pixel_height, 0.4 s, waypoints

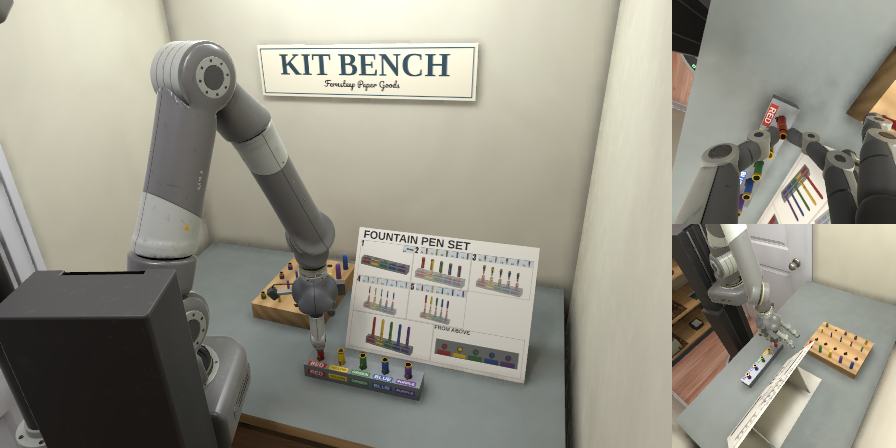R -88 778 960, -1 100 6, -4 -6 100, 6, tips 0 -17 175, 30 108 170, 0 12 178, -30 95 176. Base. Camera 875, -3 45 89, 100 6 0

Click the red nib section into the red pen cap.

R318333106500500500523t500489500i500509494m500513500r500517491 B500500500
